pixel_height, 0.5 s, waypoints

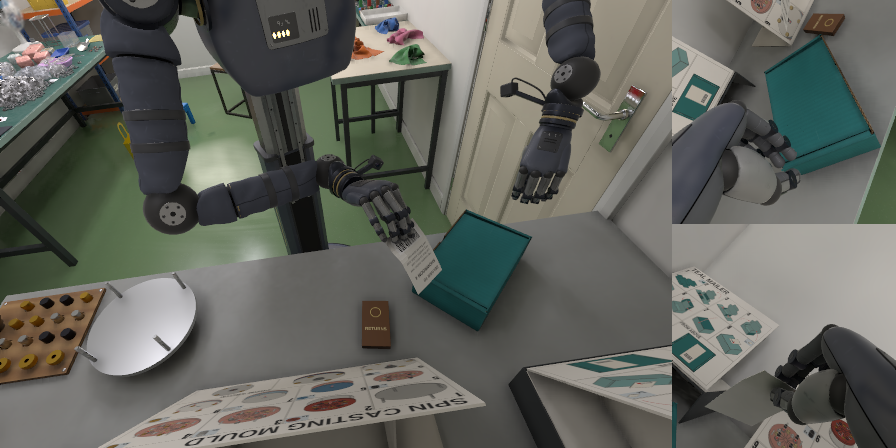R 85 431 387, 44 52 -73, 34 -85 -40, 0, tips 15 42 123, 21 52 125, 4 55 124, -12 52 121, -28 51 110. L 351 476 527, 3 100 5, 51 -5 86, 8, tips 15 -36 124, 21 -59 125, 4 -59 125, -13 -59 122, -28 -61 109. Base. Camera 634, -6 71 70, 100 9 0

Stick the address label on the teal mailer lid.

R478218169501484502500t502510497i499492497m500497499l500500500 L520190158500500500501t500501500i500500500r500500500l500500500 B500500500
